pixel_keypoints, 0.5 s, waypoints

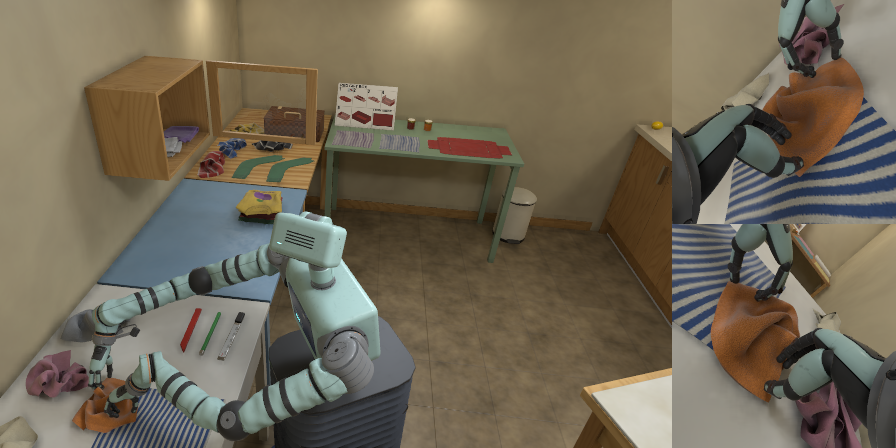R -695 470 1431, -5 85 52, -21 50 -84, 30, tips 13 19 105, 17 60 106, 3 61 105. L -596 528 1346, -6 85 53, 98 -5 20, 30, tips 13 -18 104, 18 -60 105, 4 -61 105. Base. Camera 1227, 5 -84 -54

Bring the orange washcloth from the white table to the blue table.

R262694504277725506265747501t500500500i500500500m500499500 L282738506301779506279782505t500500500i500500499m500501500 B500500500
